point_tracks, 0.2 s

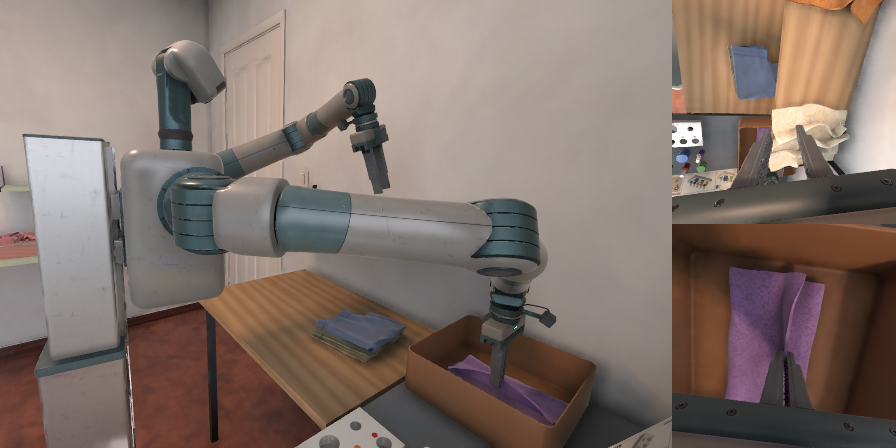R 395 382 800, -1 98 21, -77 13 -62, 3. L 131 -106 936, 27 92 27, 55 -38 75, 39. Base. Camera 564, 4 -98 -19
0: (501.6, 334.7, 0.774)
1: (498.1, 376.8, 0.808)
2: (493.7, 381.0, 0.793)
10: (370.7, 144.6, 0.903)
11: (385.1, 183.1, 0.958)
12: (376.1, 189.1, 0.914)
base: (0.000, 0.000, 0.000)

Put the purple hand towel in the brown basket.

0: (498.1, 337.0, 0.764)
1: (495.3, 378.9, 0.799)
2: (490.5, 383.5, 0.784)
10: (370.7, 144.7, 0.903)
11: (385.2, 183.1, 0.958)
12: (376.1, 189.1, 0.914)
